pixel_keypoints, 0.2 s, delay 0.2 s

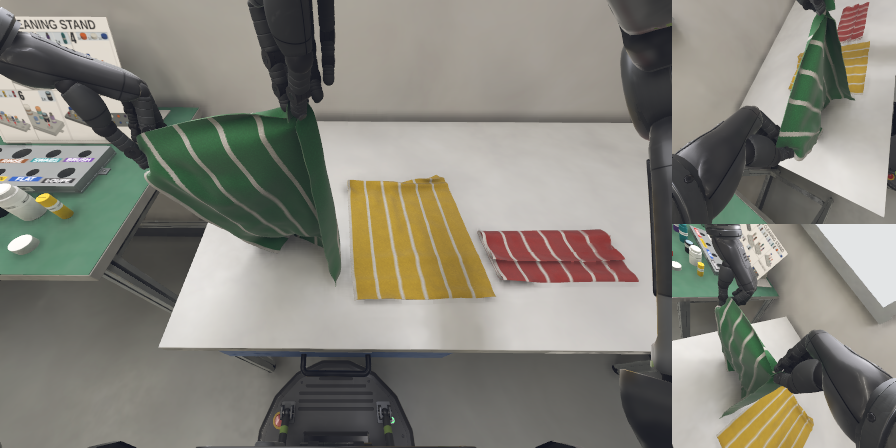R -43 -127 246, -4 56 83, -53 -71 45, 0, tips 15 38 126, 22 51 126, 3 52 126, -13 47 122, -28 49 110. L -255 -93 328, 1 70 71, -71 50 -49, 0, tips 15 -40 126, 21 -52 126, 4 -48 126, -12 -47 122, -28 -49 109. Base. Head 0 47. Camera 1296, 0 -59 -81

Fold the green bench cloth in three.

R439069284469313360458294379t501514496i499493497m501496498r500500500l500500500 L133127126248364258269352269t500485495i499509497m501504498r500499500l500499500 B500500500
